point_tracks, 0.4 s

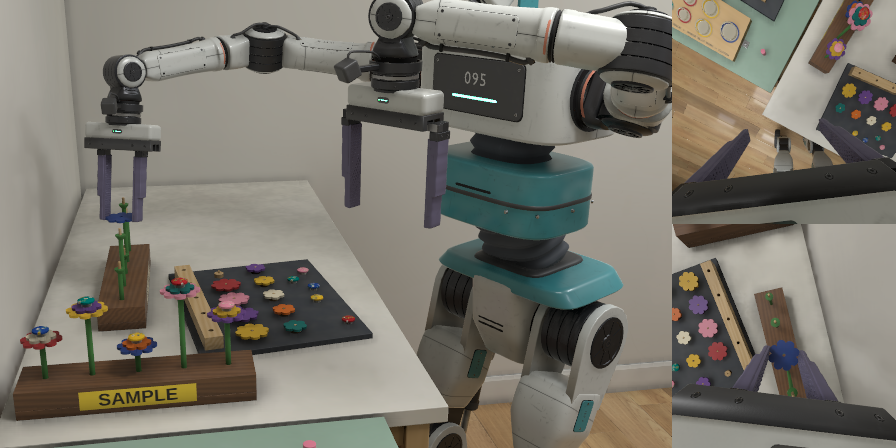R -396 -18 1508, -5 99 10, -98 -7 18, 52. L 76 -23 1131, -1 95 30, -75 -21 63, 128. Camera 602, 1 -95 -30
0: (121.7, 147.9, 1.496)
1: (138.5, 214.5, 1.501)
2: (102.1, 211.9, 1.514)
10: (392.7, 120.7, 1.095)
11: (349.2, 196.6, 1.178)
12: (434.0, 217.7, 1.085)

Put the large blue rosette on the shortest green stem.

0: (122.6, 159.1, 1.503)
1: (136.9, 225.2, 1.509)
2: (105.3, 222.8, 1.521)
